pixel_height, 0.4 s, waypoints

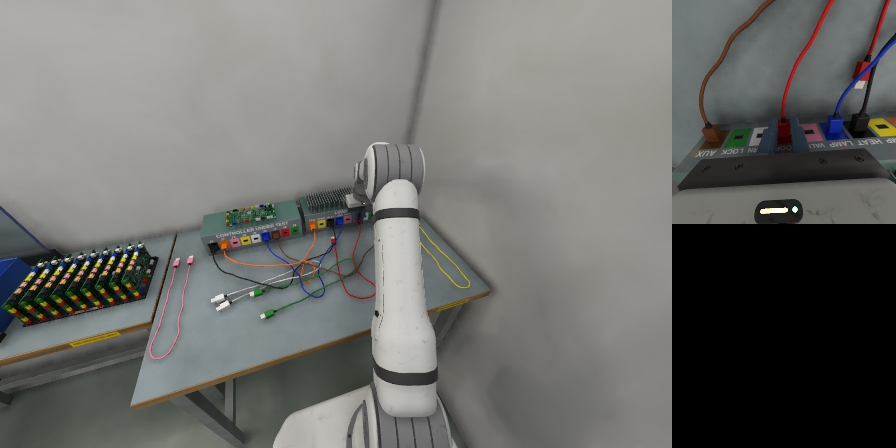R 87 595 755, -4 99 16, -96 0 -27, 17. Base. Camera 644, 0 63 77, 100 0 0

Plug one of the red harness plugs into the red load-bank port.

R357218049502501501483 B500500500
